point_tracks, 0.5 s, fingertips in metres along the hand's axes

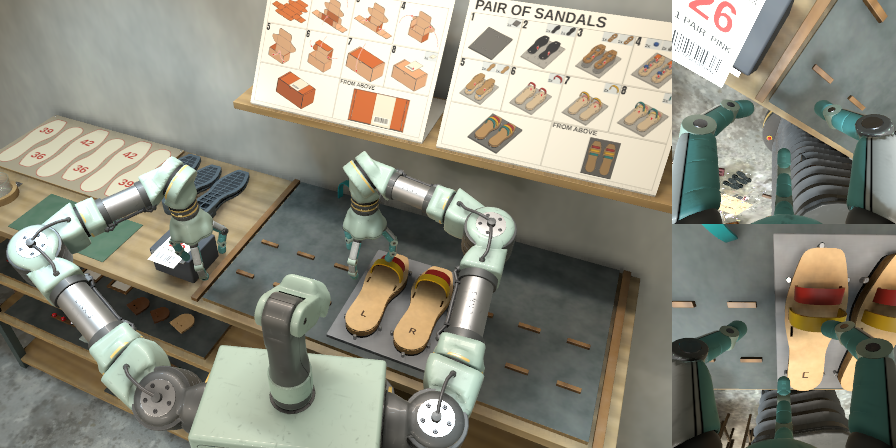R 65 79 1394, 2 76 65, 57 52 -63, 93, tips 0 -55 147, 47 27 147, -47 27 147. L -299 81 1375, 10 71 70, 76 -51 41, 77, tips 0 47 146, 40 -23 147, -40 -23 147. Base. Camera 1076, -2 -76 -65
0: (363.8, 217.2, 1.316)
1: (349.0, 243.7, 1.430)
2: (378.6, 271.4, 1.358)
3 thumb: (0.000, -0.055, 0.147)
4 index: (0.047, 0.027, 0.147)
5 middle: (-0.047, 0.027, 0.147)
10: (188.7, 221.0, 1.291)
11: (220.7, 247.5, 1.395)
12: (184.4, 270.2, 1.355)
13 thumb: (0.000, 0.047, 0.146)
14 index: (0.040, -0.023, 0.147)
15 middle: (-0.040, -0.023, 0.147)
base: (0.000, 0.000, 0.000)

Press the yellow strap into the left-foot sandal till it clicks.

0: (363.7, 225.8, 1.333)
1: (349.1, 251.3, 1.447)
2: (378.2, 278.9, 1.375)
4 index: (0.048, 0.028, 0.147)
10: (188.8, 221.0, 1.291)
11: (220.8, 247.5, 1.394)
12: (184.5, 270.2, 1.355)
15 middle: (-0.040, -0.024, 0.147)
